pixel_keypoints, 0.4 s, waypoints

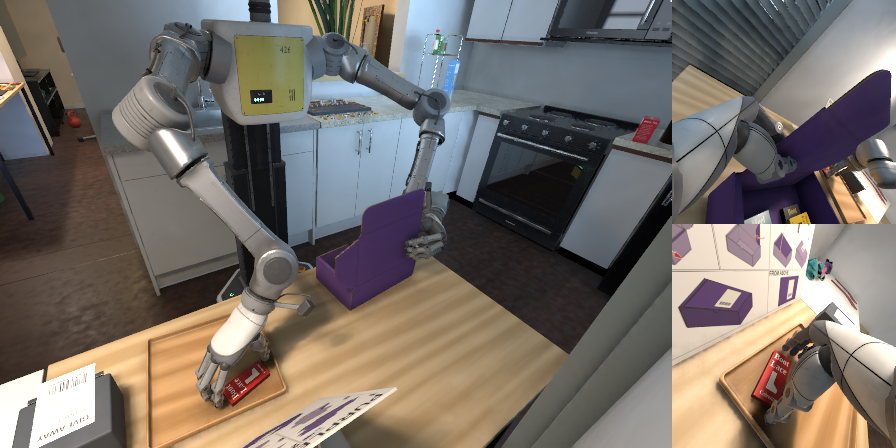R -179 293 590, -5 84 54, -67 37 -64, 97, tips 9 -6 134, 25 107 135, 6 108 135, -12 108 132. L 192 58 797, -84 39 -36, -53 -47 71, 3, tips 15 -28 134, 26 -47 133, 7 -48 133, -11 -52 132. Base. Camera 1397, 5 -84 -53

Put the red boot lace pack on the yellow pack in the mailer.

R400668507431699505380761505t500500500m500500500r500500500 L605504500570529496575534503t501470490i494509495m498512491r500500500 B500500500
